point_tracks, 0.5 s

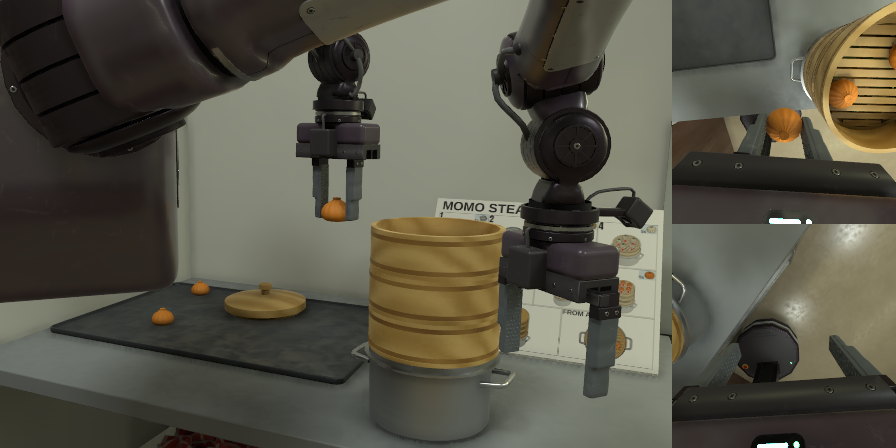R 208 133 599, -1 99 15, 38 14 -92, 110. L 1 -19 862, -1 99 15, 83 10 -55, 40. Base. Camera 400, 1 -99 -15
0: (556.2, 237.7, 0.582)
1: (505.9, 337.7, 0.659)
2: (599.2, 384.0, 0.540)
10: (336.9, 123.0, 0.844)
11: (353.9, 211.2, 0.846)
12: (318.2, 207.6, 0.879)
base: (0.000, 0.000, 0.000)

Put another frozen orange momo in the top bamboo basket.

0: (557.3, 238.0, 0.581)
1: (506.8, 338.0, 0.658)
2: (600.5, 384.5, 0.539)
10: (410.1, 104.5, 0.779)
11: (425.9, 199.6, 0.785)
12: (389.7, 197.1, 0.810)
